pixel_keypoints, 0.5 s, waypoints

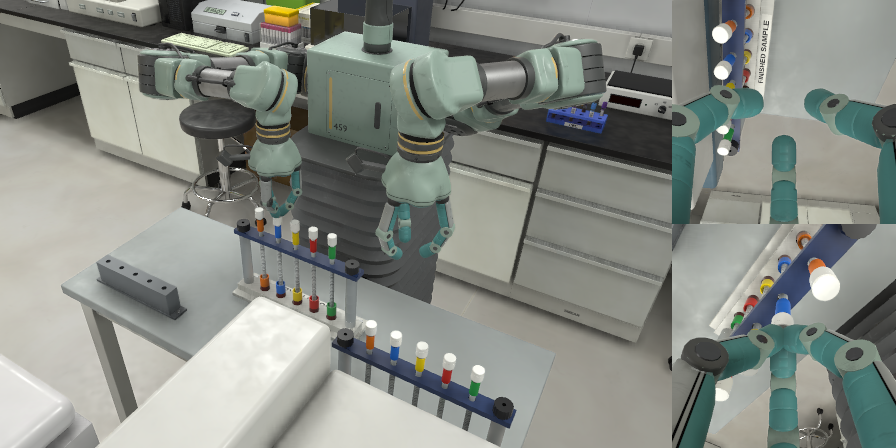R -112 -29 1074, -1 83 55, 36 -51 78, 0, tips 0 -7 147, 5 3 147, -6 3 146. L 107 29 821, -1 82 57, -13 -56 82, 32, tips 0 24 147, 21 -12 147, -21 -12 147. Base. Camera 831, 1 -82 -57

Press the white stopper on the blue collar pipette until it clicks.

R439390491439480490445469495t500513493i483490489m518491489 L578425498568518496575547501t500500500i499500500m500501500 B500500500
